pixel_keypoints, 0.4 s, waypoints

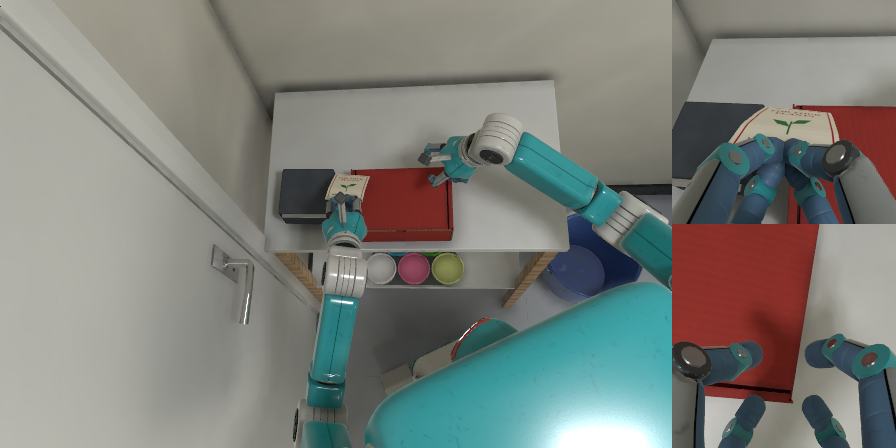R 213 -117 1160, -30 13 95, 55 -79 28, 40, tips 0 -27 123, 26 0 123, 0 26 123, -27 0 123. L 17 -45 1126, 2 -63 78, 65 -59 -49, 0, tips 0 6 123, 7 0 123, 0 -6 124, -7 0 123. Base. Camera 1228, -14 -31 -94

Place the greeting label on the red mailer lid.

R632393500596429500608400499t500500500i500500500m500500500r500500500 L561524491559460491552469491t500492495i486500491m500513492r513500492 B500500500
